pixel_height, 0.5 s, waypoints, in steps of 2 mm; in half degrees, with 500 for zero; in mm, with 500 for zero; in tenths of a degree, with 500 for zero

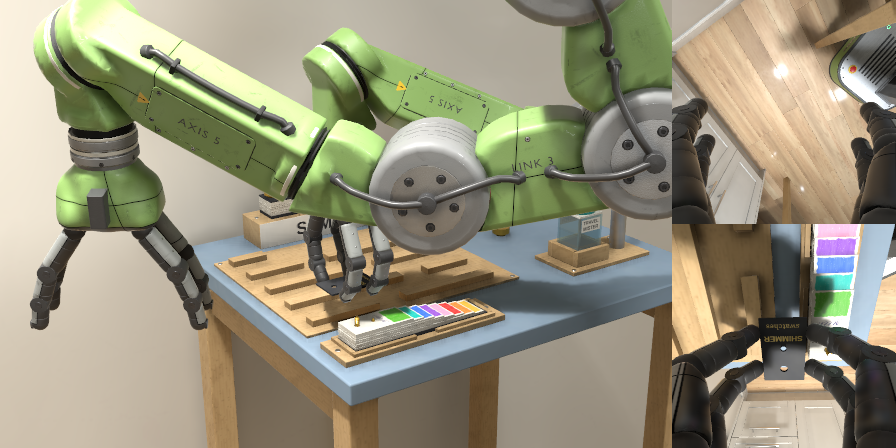R 1 460 1081, -1 100 0, 50 1 -87, 38, tips 18 -27 146, 18 27 146, -18 26 146, -18 -27 147. L -212 381 845, -2 100 8, 100 2 -2, 126, tips 18 74 147, 18 -74 147, -18 -74 147, -18 74 147. Base. Camera 1368, -1 34 94, 100 3 0

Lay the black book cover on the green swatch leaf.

R370303448499500499497t500501500i500499500m500498499r500503499 L122306494500500500500 B500500500
